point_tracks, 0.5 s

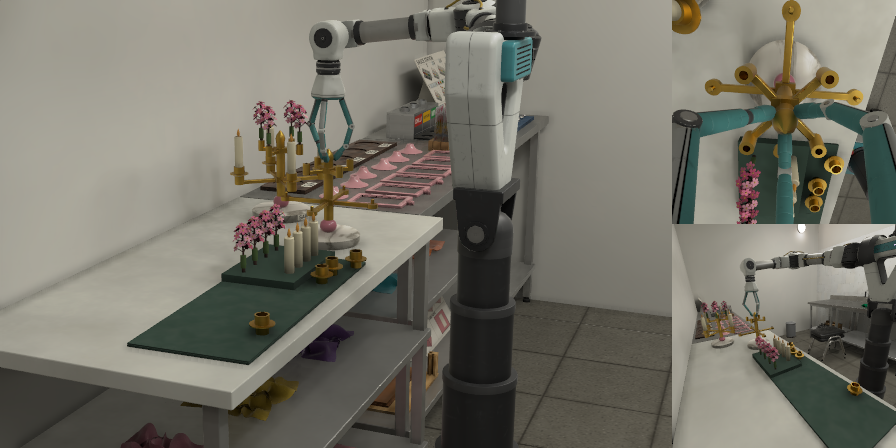R -19 -167 2563, 0 97 25, 70 18 -69, 21, tips 0 -16 198, 15 9 199, -15 10 199. Base. Camera 728, 0 -97 -26
0: (327.2, 106.9, 2.532)
1: (321.3, 154.2, 2.577)
2: (333.0, 156.5, 2.548)
3: (0.000, -0.016, 0.198)
4: (0.015, 0.009, 0.199)
5: (-0.015, 0.010, 0.199)
base: (0.000, 0.000, 0.000)

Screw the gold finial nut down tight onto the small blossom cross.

0: (327.5, 106.4, 2.532)
1: (329.2, 153.8, 2.576)
2: (325.6, 155.8, 2.551)
3: (0.000, -0.001, 0.193)
4: (-0.010, -0.001, 0.189)
5: (0.008, -0.007, 0.188)
